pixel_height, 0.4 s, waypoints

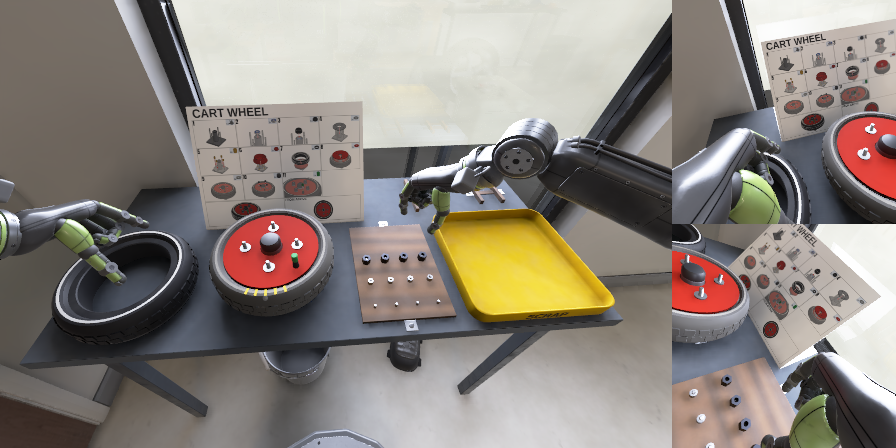R 167 384 401, -7 100 -4, -63 -1 77, 35, tips 15 12 125, 15 81 126, 7 44 74, -10 40 66, -21 39 59. L -337 346 290, 47 88 8, 18 0 -98, 72, tips 15 12 123, 15 -106 124, 6 -44 74, -10 -40 66, -21 -39 60. Base. Head -4 45. Camera 525, 0 71 71, 100 0 0

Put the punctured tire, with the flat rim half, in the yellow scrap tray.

R392215147493512512512t500490500i500509500m500500499r500500500l500500500 L157247166501493501499t500500500i500500500m500500500r500500500l500500500
